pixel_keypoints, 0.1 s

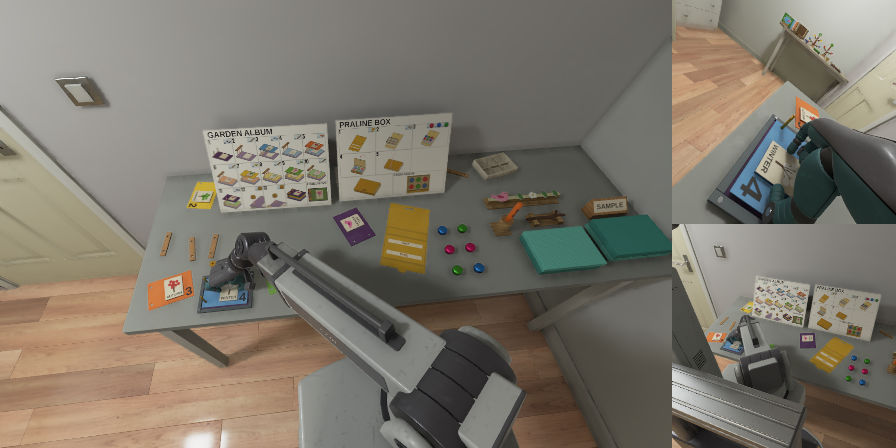R -314 198 900, 1 61 79, -99 9 -6, 22, tips 16 18 107, 17 77 105, 7 33 70, -8 29 64, -18 31 56. Base. Camera 864, 0 -57 -82

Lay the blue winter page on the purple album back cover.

R382568499402596500385598499t500498501i499503502m500500503r500500502l501500502 B500500500
